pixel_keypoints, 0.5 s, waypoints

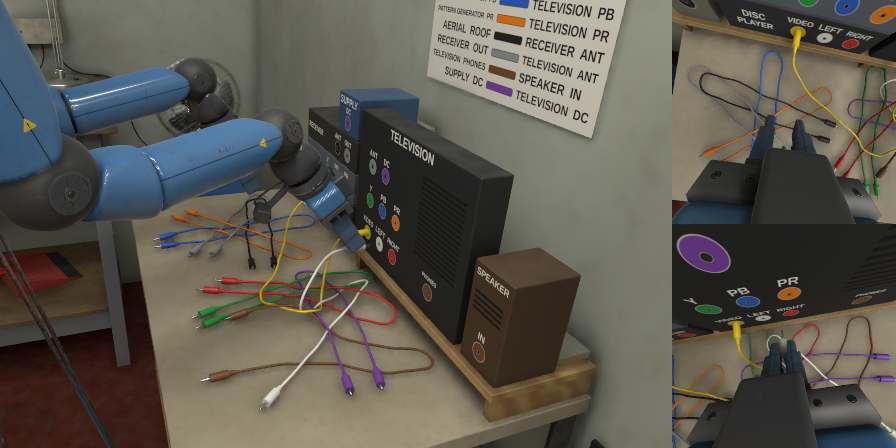R 26 26 900, 49 67 55, 38 41 -83, 11. L -170 -81 1098, 35 77 54, 38 41 -83, 27. Base. Camera 1308, 5 -90 -43

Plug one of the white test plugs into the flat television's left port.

R478447517513519511519527521 L386360500 B500500500
